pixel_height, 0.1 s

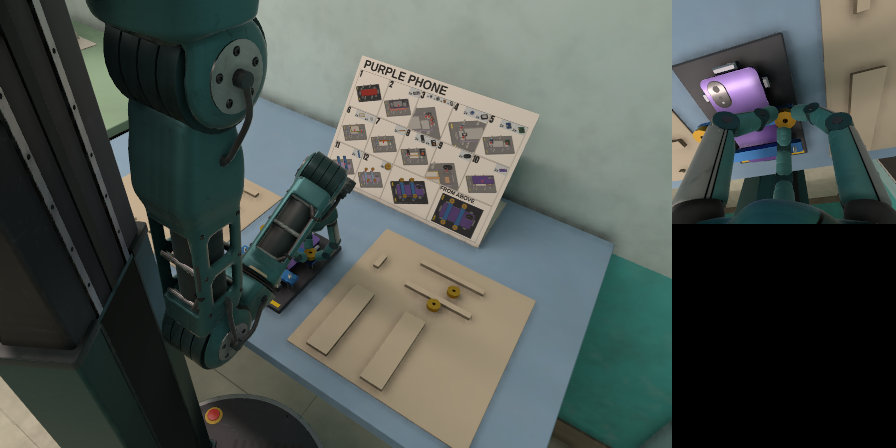R -13 665 632, 0 100 0, 20 0 -98, 18, tips 0 -17 151, 16 9 153, -14 8 152. Base. Camera 719, 4 68 73, 100 -6 0

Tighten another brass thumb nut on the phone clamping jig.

R309250056500509500496t500525485i467481475m531483477 B500500500
